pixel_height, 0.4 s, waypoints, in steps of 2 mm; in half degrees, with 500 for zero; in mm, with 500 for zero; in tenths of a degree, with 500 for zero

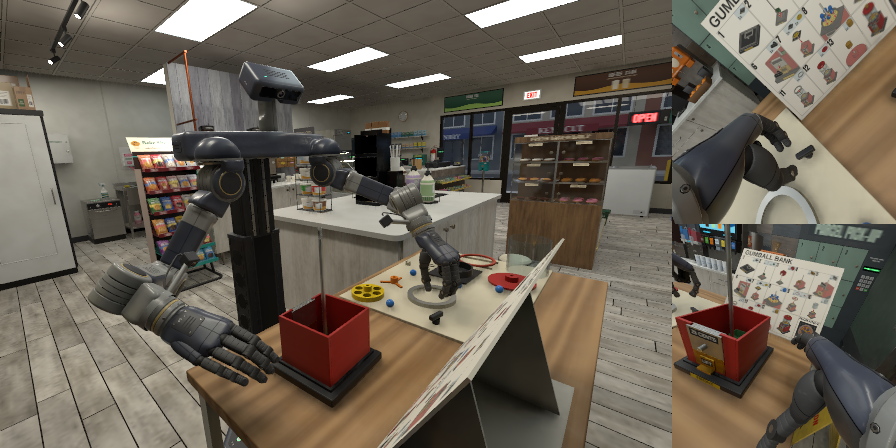R -169 339 467, 46 85 25, 78 -26 -57, 96, tips 15 -33 110, 21 126 110, 4 127 112, -12 127 108, -30 122 87. L 229 327 690, 0 100 0, -57 -1 82, 29, tips 15 -25 124, 23 -68 125, 6 -68 125, -10 -40 66, -21 -39 60. Base. Camera 1314, -1 22 98, 100 4 0

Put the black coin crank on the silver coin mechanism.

R245359487t499499499i500500500m500500500r500500500l500501500 L435312466500500499501t500500500i500500500m500500500r500500500l500500500 B500500500
